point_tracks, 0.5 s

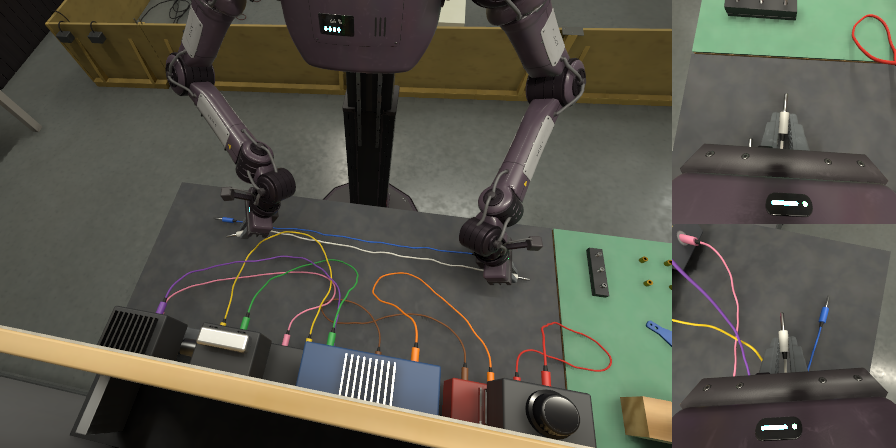R -233 19 922, -50 48 72, -18 -87 46, 13. L 428 124 875, 62 47 63, -23 87 -42, 13. Base. Camera 1731, -7 -45 -89
0: (260.7, 206.1, 0.836)
1: (244.7, 235.9, 0.915)
2: (243.8, 224.7, 0.930)
10: (493.7, 253.2, 0.800)
11: (510.2, 280.0, 0.869)
12: (510.5, 267.5, 0.882)
base: (0.000, 0.000, 0.000)

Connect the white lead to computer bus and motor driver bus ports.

0: (260.7, 205.9, 0.836)
1: (244.5, 233.6, 0.918)
2: (244.0, 226.7, 0.927)
10: (499.9, 245.4, 0.764)
11: (516.6, 271.4, 0.836)
12: (516.8, 263.4, 0.844)
